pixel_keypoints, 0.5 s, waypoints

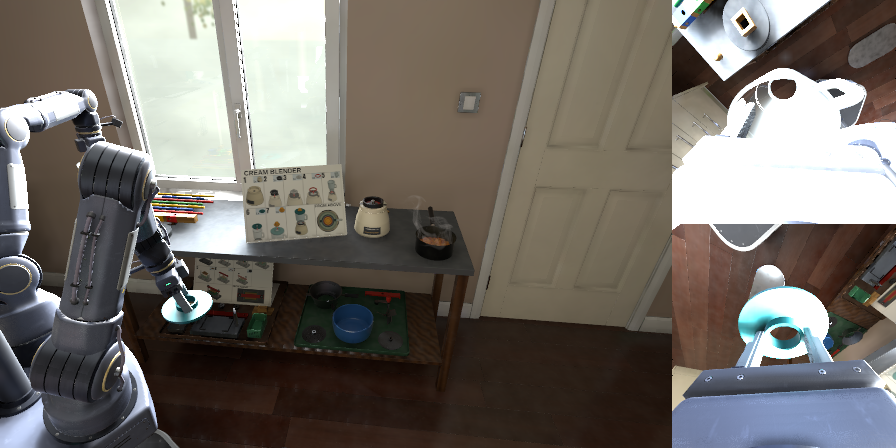R -400 205 1006, 23 80 56, -41 -44 80, 55. L -770 -173 1243, 0 88 48, 72 33 -61, 80. Base. Camera 811, 0 -88 -48

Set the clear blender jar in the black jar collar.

R328564500351624504349602496 L256367499272426497261414502 B500489503
